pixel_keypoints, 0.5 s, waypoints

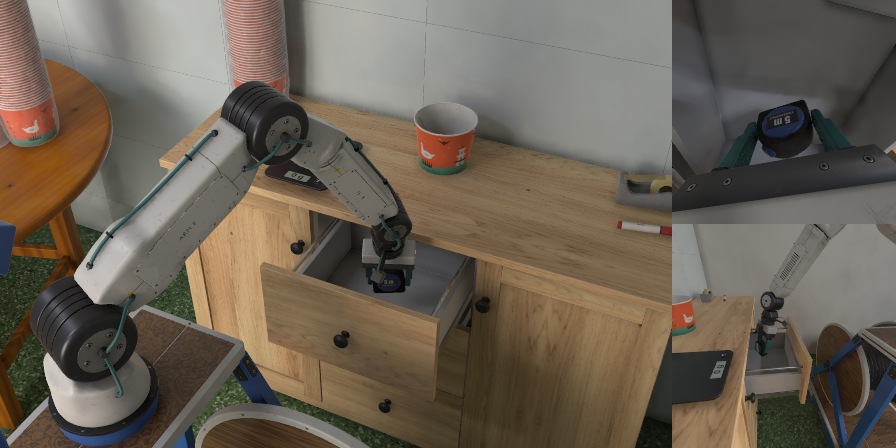R 119 123 1857, 5 60 80, -100 -3 9, 73. Camera 1948, -3 -78 -62

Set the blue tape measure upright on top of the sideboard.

R554424436573480439534478439
